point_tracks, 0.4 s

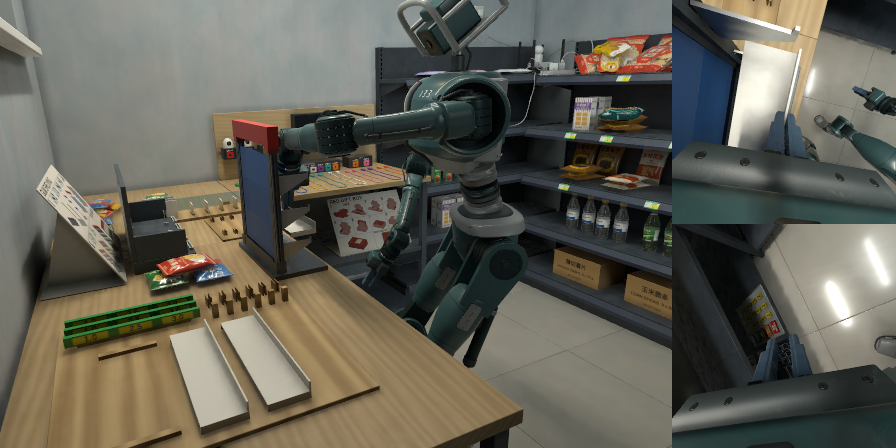R 119 218 1773, -49 78 40, 87 41 27, 17. L -143 -51 1401, -10 84 54, 89 -16 42, 2. Base. Camera 1274, -4 -96 -28
0: (384.5, 257.8, 1.726)
1: (362.9, 280.2, 1.768)
2: (371.6, 284.1, 1.778)
10: (287.9, 168.5, 1.336)
11: (289.4, 205.0, 1.406)
12: (282.2, 206.2, 1.396)
base: (0.000, 0.000, 0.000)

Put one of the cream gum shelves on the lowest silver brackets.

0: (384.5, 257.7, 1.726)
1: (362.9, 280.2, 1.768)
2: (371.6, 284.0, 1.778)
10: (279.7, 173.1, 1.333)
11: (281.7, 210.1, 1.399)
12: (275.1, 211.2, 1.390)
